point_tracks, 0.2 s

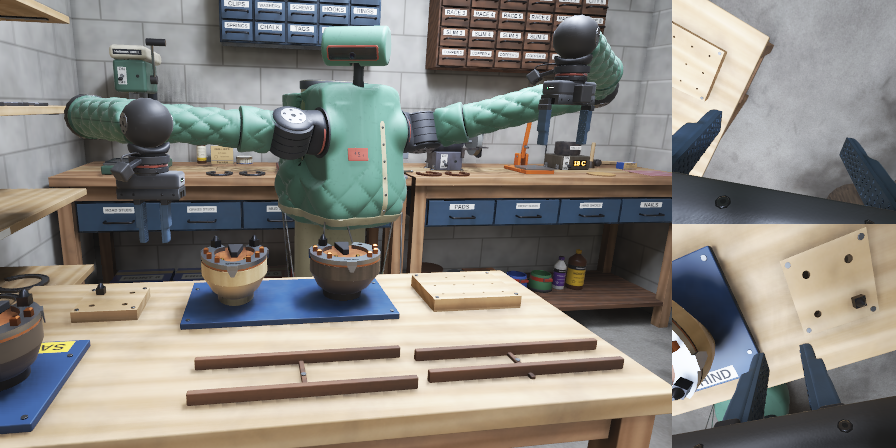R -341 22 904, -2 97 24, -100 -1 -5, 30. L 495 -185 1048, -2 97 24, 90 -8 42, 110. Base. Camera 1198, 2 -97 -24
0: (149.5, 171.3, 0.876)
1: (167.6, 234.8, 0.906)
2: (140.7, 234.6, 0.903)
10: (569.2, 81.0, 1.019)
11: (581.8, 138.0, 1.075)
12: (540.1, 138.5, 1.020)
base: (0.000, 0.000, 0.000)

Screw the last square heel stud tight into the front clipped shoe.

0: (123.0, 185.5, 0.875)
1: (142.2, 248.4, 0.905)
2: (114.7, 248.7, 0.901)
10: (569.1, 81.1, 1.019)
11: (581.8, 138.0, 1.075)
12: (540.0, 138.6, 1.020)
